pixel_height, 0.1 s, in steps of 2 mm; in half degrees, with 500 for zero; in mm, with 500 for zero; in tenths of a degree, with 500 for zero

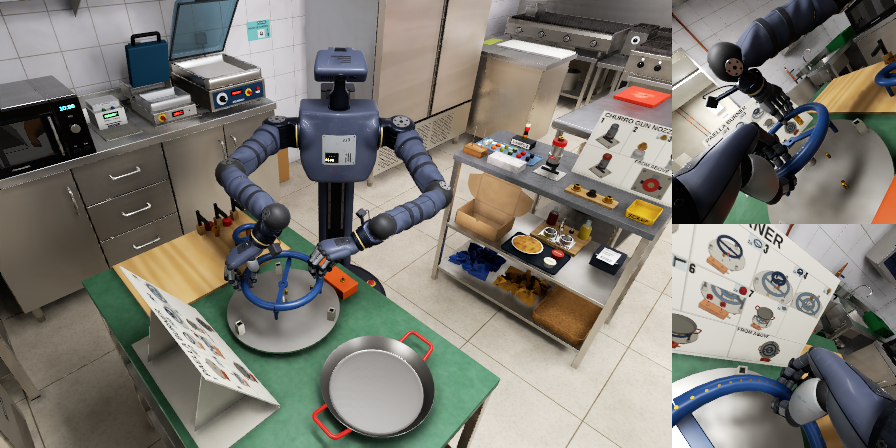R -237 818 842, 1 100 -2, -97 1 -26, 16, tips 15 29 124, 21 61 125, 4 61 125, -13 59 122, -27 57 109. L -36 814 899, -41 90 -13, 87 43 23, 17, tips 15 -29 124, 21 -60 125, 3 -60 125, -13 -63 121, -28 -57 110. Base. Camera 1819, 1 59 81, 100 -2 0

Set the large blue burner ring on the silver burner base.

R244290487500501500485t502522493i499491497m500492496r500497499l500500500 L317275490500501500485t500479493i500509497m501510495r500502499l500500500 B500500500
